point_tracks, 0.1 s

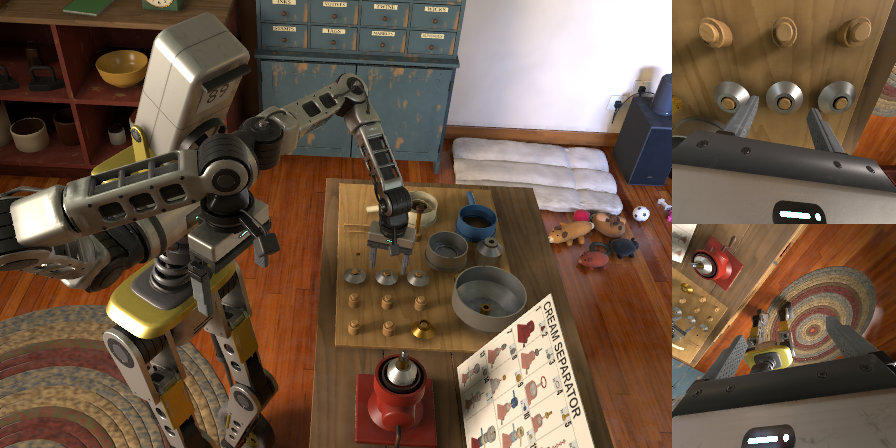R -147 83 969, -4 75 66, -57 52 -63, 110. L 132 106 1697, -4 75 66, -97 -19 17, 68. Base. Camera 2036, 4 -75 -66
0: (228.0, 217.7, 0.890)
1: (262.4, 255.7, 1.010)
2: (202.0, 307.6, 0.928)
10: (391.6, 229.4, 1.618)
11: (370.3, 261.2, 1.705)
12: (404.4, 268.3, 1.690)
base: (0.000, 0.000, 0.000)

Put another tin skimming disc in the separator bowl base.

0: (228.0, 217.7, 0.890)
1: (262.4, 255.7, 1.010)
2: (202.1, 307.7, 0.928)
10: (391.1, 233.4, 1.627)
11: (369.9, 264.9, 1.713)
12: (403.8, 272.0, 1.699)
